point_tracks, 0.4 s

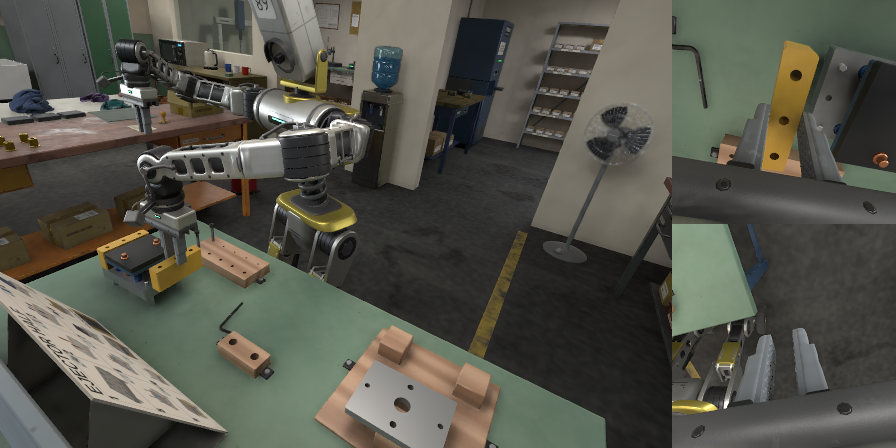R -574 -287 1056, -8 88 47, -82 -33 47, 17. L -350 69 766, -8 87 48, -87 -30 40, 26. Base. Camera 590, 9 -88 -47
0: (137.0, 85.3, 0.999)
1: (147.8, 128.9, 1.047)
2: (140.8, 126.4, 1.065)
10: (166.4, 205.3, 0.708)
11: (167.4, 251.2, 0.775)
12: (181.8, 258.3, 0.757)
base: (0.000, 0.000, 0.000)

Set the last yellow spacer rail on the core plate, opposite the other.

0: (137.2, 85.3, 1.000)
1: (148.0, 128.9, 1.048)
2: (141.0, 126.4, 1.065)
10: (162.9, 204.6, 0.711)
11: (167.7, 252.4, 0.772)
12: (173.9, 255.6, 0.764)
